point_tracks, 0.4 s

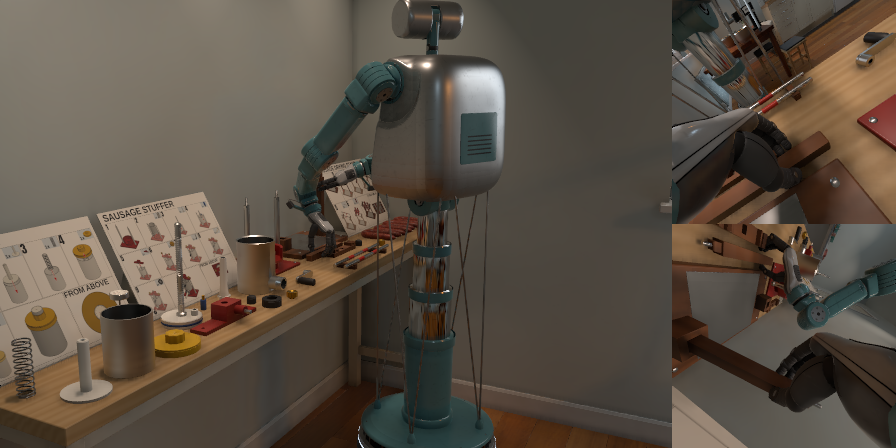R -52 -141 2573, -85 30 43, -40 17 -90, 17, tips 15 32 124, 20 63 125, 4 64 124. L -60 97 2329, -18 98 6, -88 -19 43, 30, tips 15 -24 124, 21 -70 125, 4 -69 125. Base. Camera 1376, 0 -98 -20
0: (348.5, 175.7, 2.521)
1: (323.4, 185.4, 2.589)
2: (319.4, 186.6, 2.556)
3: (0.015, 0.032, 0.124)
4: (0.020, 0.063, 0.125)
5: (0.004, 0.064, 0.124)
10: (323.9, 217.1, 2.322)
11: (311.3, 249.7, 2.340)
12: (323.9, 252.7, 2.318)
13: (0.015, -0.024, 0.124)
14: (0.021, -0.070, 0.125)
15: (0.004, -0.069, 0.125)
base: (0.000, 0.000, 0.000)

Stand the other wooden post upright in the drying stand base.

0: (348.6, 176.1, 2.521)
1: (323.7, 185.9, 2.591)
2: (319.3, 187.2, 2.555)
3: (0.014, 0.029, 0.124)
4: (0.021, 0.066, 0.125)
5: (0.004, 0.066, 0.124)
10: (323.8, 217.1, 2.322)
11: (314.3, 250.5, 2.335)
12: (320.7, 252.0, 2.324)
13: (0.015, -0.031, 0.124)
14: (0.021, -0.061, 0.125)
15: (0.004, -0.060, 0.125)
